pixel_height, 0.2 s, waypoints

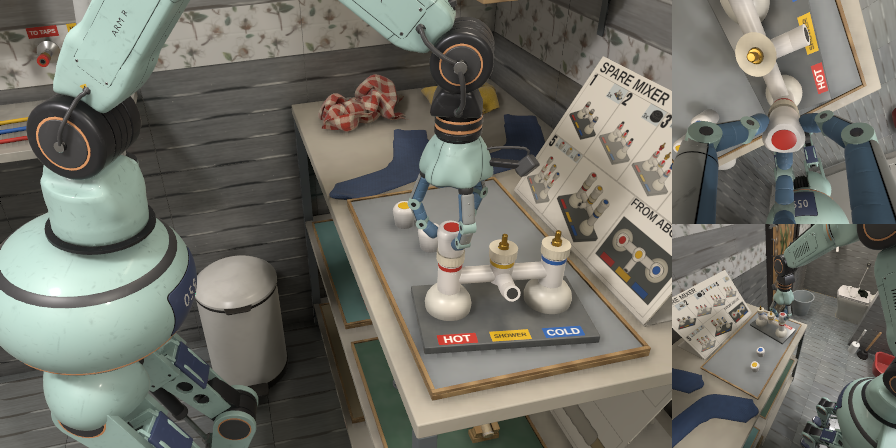R 136 481 707, 0 100 0, -76 0 -65, 34, tips 0 -25 145, 21 13 145, -21 13 145. Base. Camera 645, -3 54 84, 100 6 0

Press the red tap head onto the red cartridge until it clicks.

R451230165500499500510t500495501i505503501m497502500 B500500500
